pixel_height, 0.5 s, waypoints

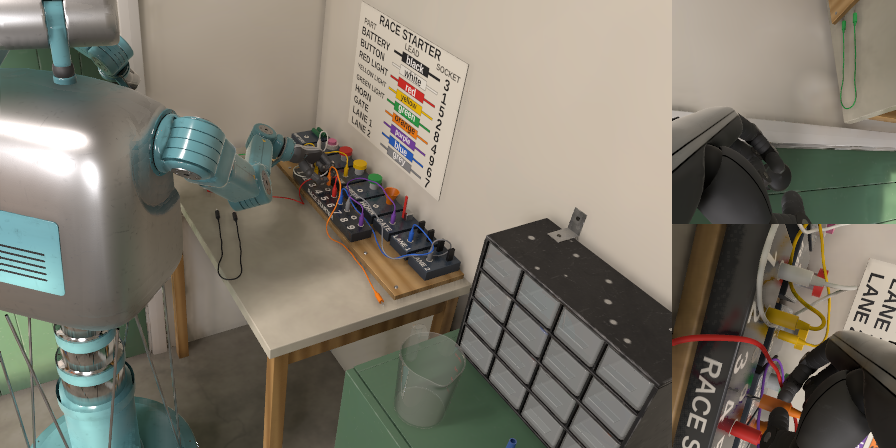R 74 917 1507, 73 48 -48, 56 -4 83, 1, tips 18 35 106, 19 56 108, 7 45 63. L -463 699 1413, -48 87 16, -33 -1 -95, 12, tips 18 -28 107, 17 -66 108, 7 -44 74. Base. Camera 994, 5 58 82, 100 -9 0

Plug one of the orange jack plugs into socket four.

R331183066500500500499t500506497i501494497m500499501 L113104295500500500501t500500500i500500500m500500500 B500500500
